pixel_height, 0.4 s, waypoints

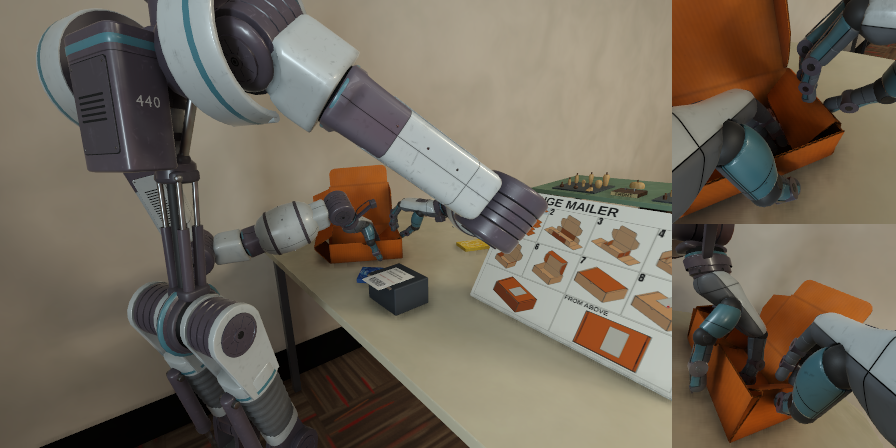R 187 388 1142, -40 83 39, -60 -56 57, 16, tips 17 38 152, 30 73 152, 6 78 153. L 109 453 1110, 42 91 -6, -10 -2 -99, 49, tips 21 -23 153, 28 -94 154, 6 -91 153. Base. Camera 481, -3 29 96, 100 9 0

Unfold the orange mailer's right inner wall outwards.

R396229091500500501498t508496502i500507502m500502501 L385251026500501499504t500500500i503501501m499493503 B500500500
